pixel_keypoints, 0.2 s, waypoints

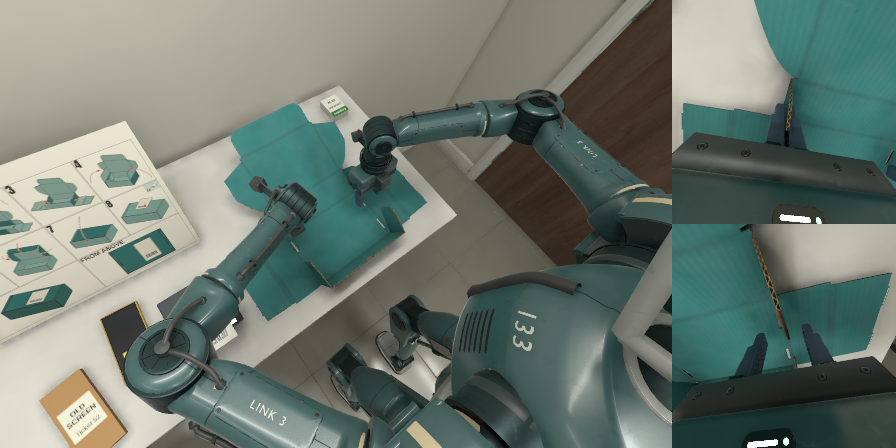R 83 -73 822, -2 49 87, 78 -54 33, 50. L -130 3 761, -28 18 94, 78 -53 34, 2. Base. Camera 750, 13 -40 -91

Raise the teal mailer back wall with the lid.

R528396514518453511533439504 L459500499448501496444506499 B500500500
